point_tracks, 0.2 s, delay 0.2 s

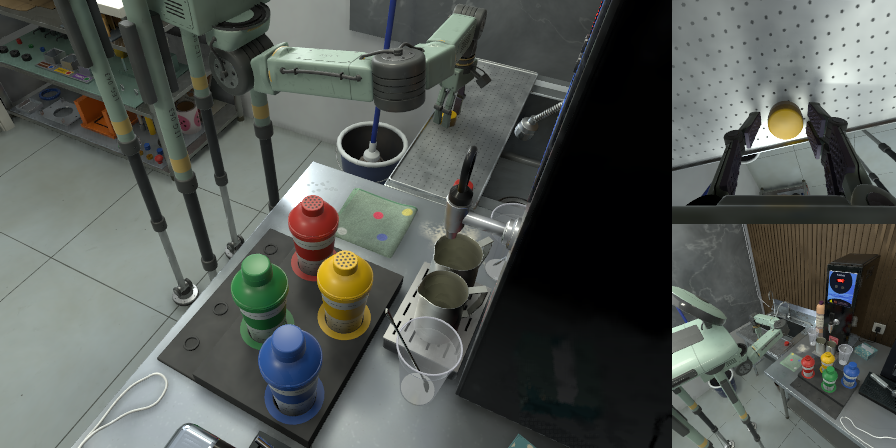R 298 -289 1316, 0 68 73, -68 53 -50, 59. Base. Camera 1578, 0 -68 -73
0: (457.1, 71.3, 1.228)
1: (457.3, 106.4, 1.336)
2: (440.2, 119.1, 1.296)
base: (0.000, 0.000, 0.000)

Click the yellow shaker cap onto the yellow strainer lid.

0: (457.0, 71.3, 1.228)
1: (451.5, 110.7, 1.322)
2: (446.2, 114.6, 1.310)
